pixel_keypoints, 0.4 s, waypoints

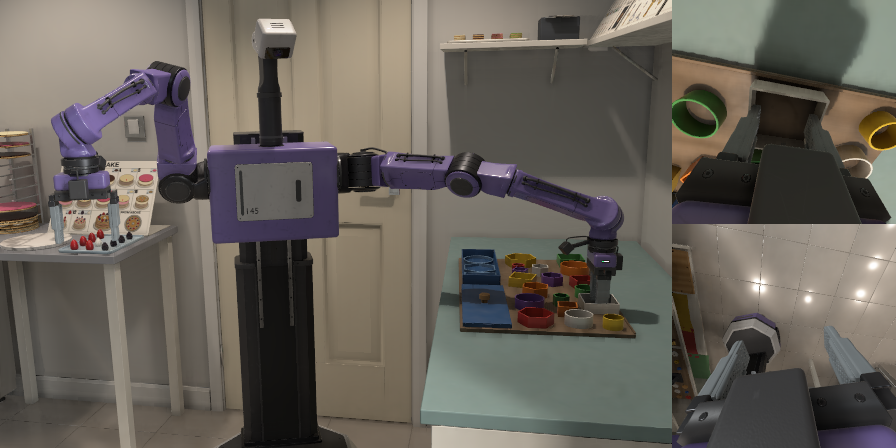R -486 22 1334, 2 98 20, -99 5 -14, 94. L 638 183 1655, 2 98 20, -16 20 -97, 56. Camera 1344, -2 -98 -20

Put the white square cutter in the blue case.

R247424500 L753504505753583503747569507
